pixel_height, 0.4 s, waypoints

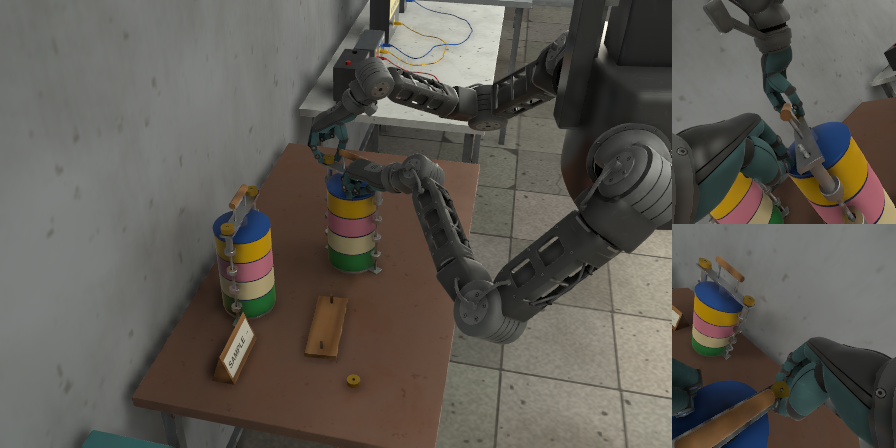R -25 851 1477, 0 100 0, -100 0 10, 21, tips 14 28 124, 24 65 125, 6 63 126, -10 42 56. L 30 888 1369, -38 88 29, 72 47 -51, 0, tips 16 -48 120, 22 -52 125, 7 -48 123, -10 -43 56. Base. Camera 1125, -1 58 81, 100 1 0

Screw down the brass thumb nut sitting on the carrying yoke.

R329156273500500500505t500497500i500503500m500502500r500499500 L353198222497499498500t503476487i497517492m498514493r500499498 B500500500
